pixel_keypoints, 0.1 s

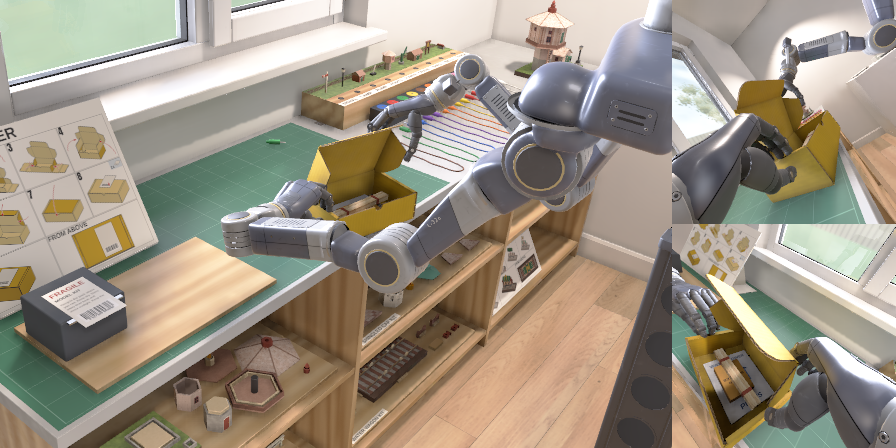R 118 -160 1640, -28 93 24, -93 -32 15, 64, tips 15 8 124, 20 88 125, 4 86 125, -13 86 122, -27 88 109. L -27 -21 1523, 38 28 88, -43 90 -10, 16, tips 15 -31 125, 21 -61 125, 4 -64 126, -12 -63 121, -28 -65 109. Base. Camera 1572, 6 -86 -50

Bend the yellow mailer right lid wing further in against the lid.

R564304496575393494534381500t500495500i501504500m500504500r500504500l500503500 L462462506485499505489485504t500500500i500503500m500518492r500500500l500500500 B500500500
